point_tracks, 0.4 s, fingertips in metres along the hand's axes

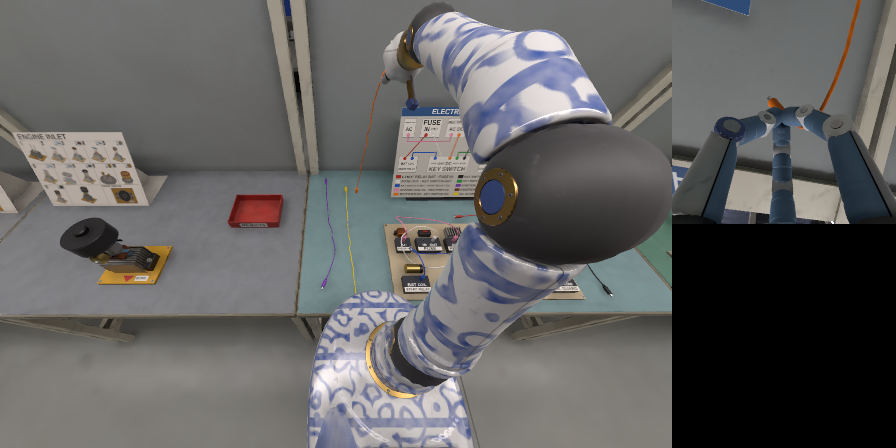R 146 -396 570, 0 -43 90, -97 -22 -11, 0, tips 0 -9 147, 8 1 144, -7 1 144. Base. Head 0 55. Camera 769, 0 -57 -82
0: (406.0, 55.9, 0.462)
1: (396.0, 68.6, 0.571)
2: (388.6, 66.3, 0.569)
3 thumb: (0.000, -0.009, 0.147)
4 index: (0.008, 0.001, 0.144)
5 middle: (-0.007, 0.001, 0.144)
base: (0.000, 0.000, 0.000)
head: (0.000, 0.960)

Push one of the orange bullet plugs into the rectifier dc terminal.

0: (406.0, 101.7, 0.525)
1: (393.8, 107.1, 0.637)
2: (387.7, 103.8, 0.632)
3 thumb: (0.000, 0.000, 0.143)
4 index: (-0.006, -0.006, 0.134)
5 middle: (0.005, -0.004, 0.136)
